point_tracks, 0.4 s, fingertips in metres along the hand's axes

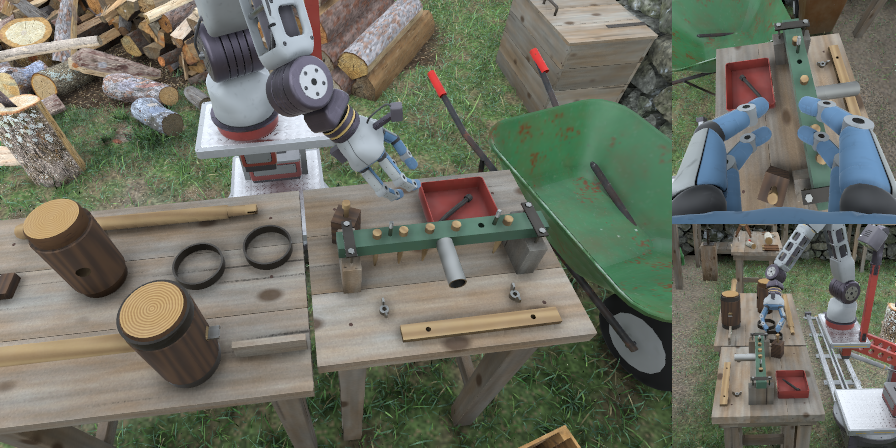R 121 -83 744, 70 46 55, -2 78 -63, 31, tips 19 -23 147, 18 24 146, -18 23 146, -18 -23 146. Base. Camera 739, -3 -63 -78
0: (358.1, 138.3, 0.678)
1: (401.5, 166.8, 0.760)
2: (404.0, 187.0, 0.728)
3 thumb: (0.019, -0.023, 0.147)
4 index: (0.018, 0.024, 0.146)
5 middle: (-0.018, 0.023, 0.146)
6 ring: (-0.018, -0.023, 0.146)
base: (0.000, 0.000, 0.000)

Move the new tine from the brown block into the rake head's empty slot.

0: (312.6, 141.1, 0.714)
1: (358.2, 171.3, 0.794)
2: (356.7, 190.5, 0.763)
4 index: (0.018, 0.023, 0.146)
